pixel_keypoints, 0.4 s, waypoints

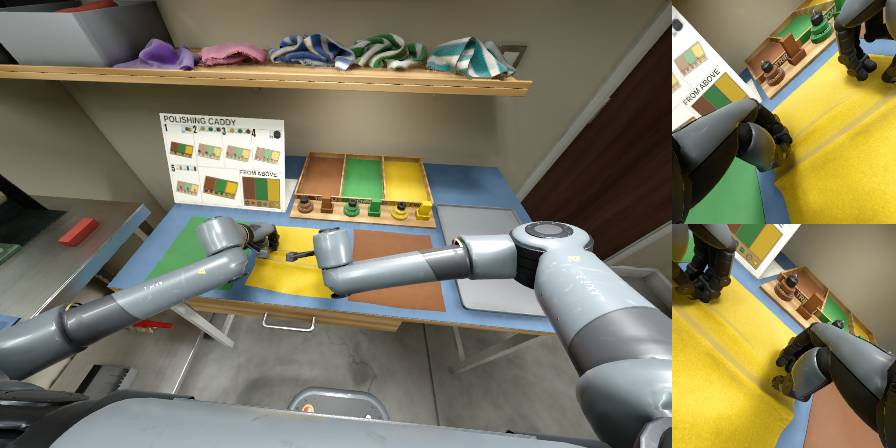R -28 94 663, -1 66 75, -2 -75 66, 15, tips 17 32 123, 25 63 124, 6 64 124, -13 40 66. L -197 79 676, 2 66 75, -23 74 -64, 0, tips 18 -48 118, 25 -58 123, 6 -58 123, -14 -58 121. Base. Head 5 49. Camera 1396, 0 -66 -75

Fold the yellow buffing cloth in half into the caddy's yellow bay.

R489507504490556497490536509t500493501i501509501m500503500r500500500 L423498502432543497437531506t500509504i500500501m500499501r500502500 B500500500
